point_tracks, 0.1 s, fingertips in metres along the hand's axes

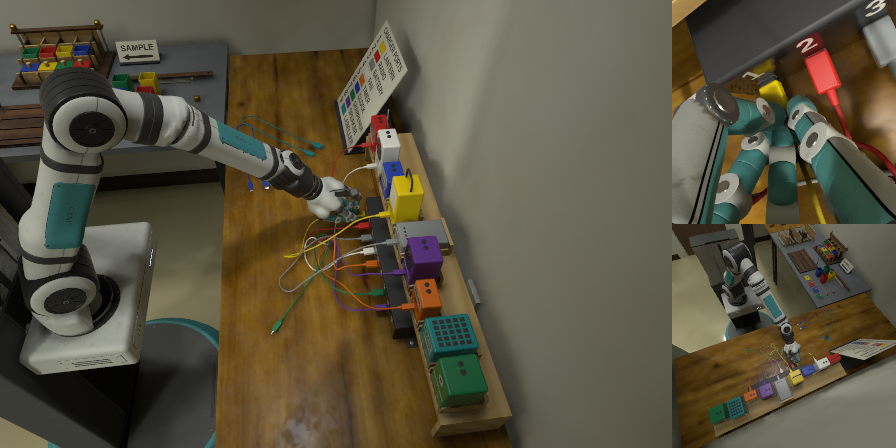R 39 -27 1144, 61 36 71, -75 54 38, 0, tips 0 -13 143, 14 -2 153, 7 4 150, -3 2 149, -12 -2 152. Base. Camera 906, 1 -63 -78
0: (320.6, 193.4, 1.058)
1: (353.2, 210.1, 1.140)
2: (347.1, 214.5, 1.147)
3 thumb: (0.000, -0.013, 0.143)
4 index: (0.014, -0.002, 0.153)
5 middle: (0.007, 0.004, 0.150)
6 ring: (-0.003, 0.002, 0.149)
7 little: (-0.012, -0.002, 0.152)
base: (0.000, 0.000, 0.000)

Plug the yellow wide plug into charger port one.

0: (321.3, 193.9, 1.061)
1: (355.9, 209.1, 1.139)
2: (347.7, 215.1, 1.150)
4 index: (-0.013, 0.004, 0.139)
5 middle: (-0.006, -0.009, 0.140)
6 ring: (0.007, -0.010, 0.141)
7 little: (0.014, 0.005, 0.139)
